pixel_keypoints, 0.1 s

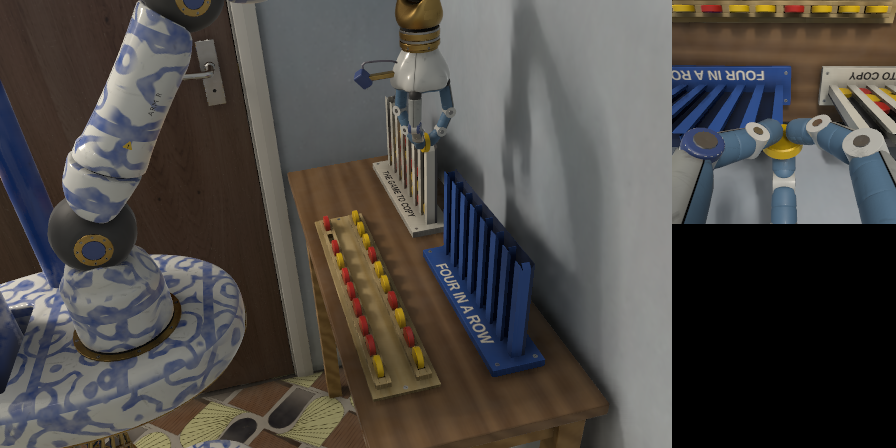R 138 -138 957, 9 83 55, 31 -55 78, 8, tips 0 -10 145, 9 5 144, -14 8 146. Base. Camera 1425, -9 -83 -54

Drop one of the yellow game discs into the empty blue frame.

R607274497606386500608378494t500503498i496502499m509493495 B500500500
